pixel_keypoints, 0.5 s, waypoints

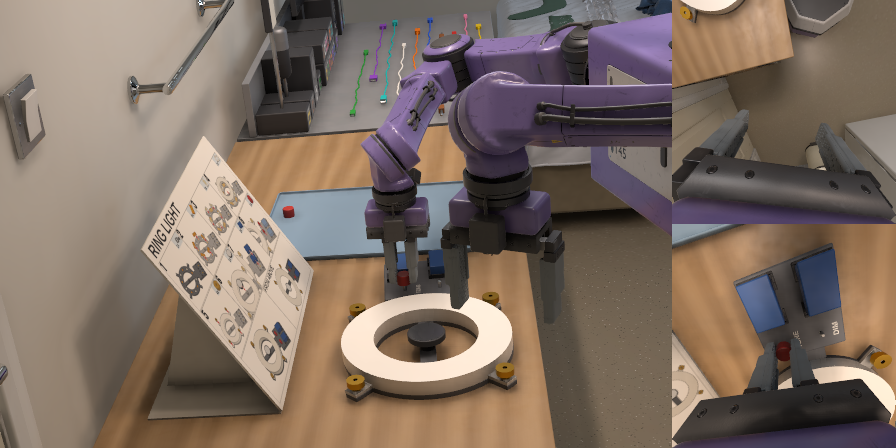R 108 78 1792, 12 90 42, 98 -4 -20, 21. L 180 82 1196, 11 90 41, 87 11 -48, 94. Base. Camera 868, -12 -90 -41

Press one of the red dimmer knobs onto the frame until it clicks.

R560479502557580502575579503 L662459500719623499619601500 B500500500
